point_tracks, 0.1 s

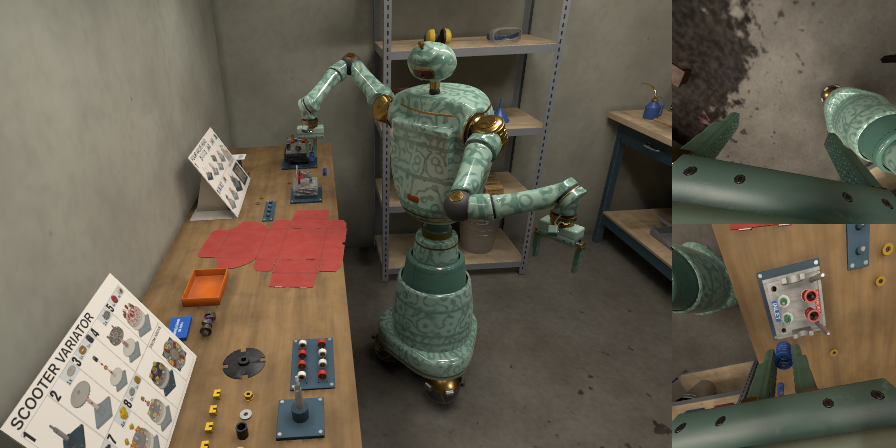R -104 -300 2022, 3 89 45, -100 5 -3, 19. L 638 104 1377, 4 89 46, -61 -34 72, 110. Base. Camera 832, -4 -89 -46
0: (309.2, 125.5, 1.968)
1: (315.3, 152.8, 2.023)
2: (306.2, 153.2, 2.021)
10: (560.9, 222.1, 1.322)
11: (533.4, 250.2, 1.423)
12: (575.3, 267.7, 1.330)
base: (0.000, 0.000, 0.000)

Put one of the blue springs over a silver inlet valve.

0: (306.6, 130.9, 1.935)
1: (310.7, 158.7, 1.989)
2: (305.9, 159.0, 1.988)
10: (560.9, 222.2, 1.322)
11: (533.3, 250.2, 1.423)
12: (575.3, 267.8, 1.330)
